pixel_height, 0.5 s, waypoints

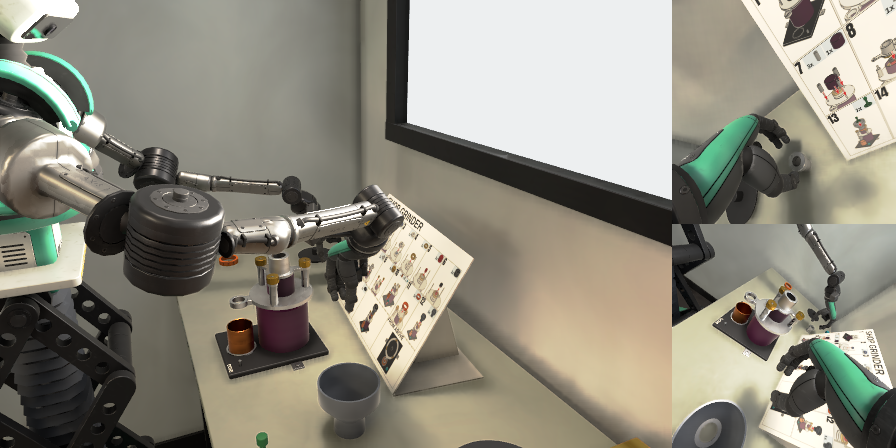R 4 449 824, 0 100 0, -37 0 93, 30, tips 15 24 124, 24 69 125, 6 70 125, -10 40 66, -22 39 59. L -19 570 1290, 0 100 -1, -93 0 -37, 45, tips 15 -17 124, 24 -77 125, 6 -76 125, -10 -40 66, -22 -39 60. Base. Camera 651, -1 35 94, 100 2 0

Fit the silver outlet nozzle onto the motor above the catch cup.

R343298202500500500499t500500500i500500500m500500500r500500500l500500500 L333263055500500500501t500500500i500500500m500500500r500500500l500500500 B500500500
